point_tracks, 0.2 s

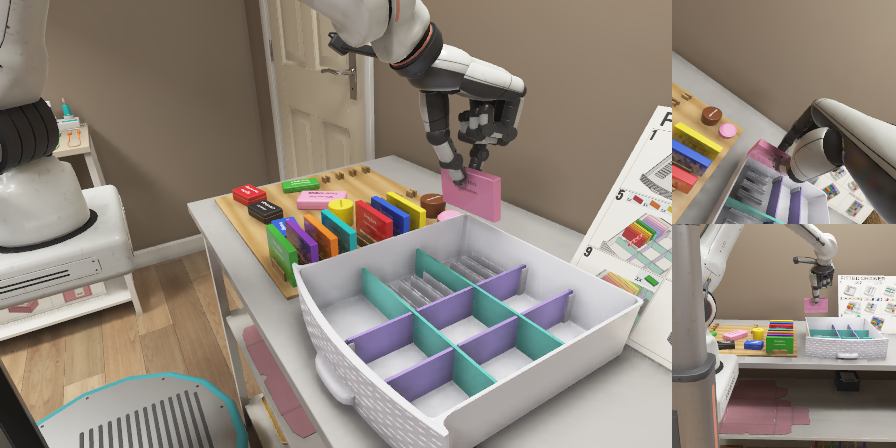R 193 -83 627, 22 85 49, 86 -41 32, 0, tips 21 52 177, 23 82 178, 9 63 90, -14 60 80, -31 59 73. Base. Camera 406, -5 -89 -45
0: (459.8, 84.9, 0.569)
1: (460.8, 169.3, 0.624)
2: (471.1, 164.3, 0.630)
3: (0.021, 0.052, 0.177)
4: (0.023, 0.082, 0.178)
5: (0.009, 0.063, 0.090)
6: (-0.014, 0.060, 0.080)
7: (-0.031, 0.059, 0.073)
base: (0.000, 0.000, 0.000)

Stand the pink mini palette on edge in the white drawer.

0: (476.4, 108.5, 0.569)
1: (479.2, 190.1, 0.625)
2: (489.3, 184.5, 0.631)
3: (0.022, 0.065, 0.173)
4: (0.024, 0.071, 0.174)
5: (0.009, 0.063, 0.089)
6: (-0.014, 0.060, 0.079)
7: (-0.030, 0.059, 0.073)
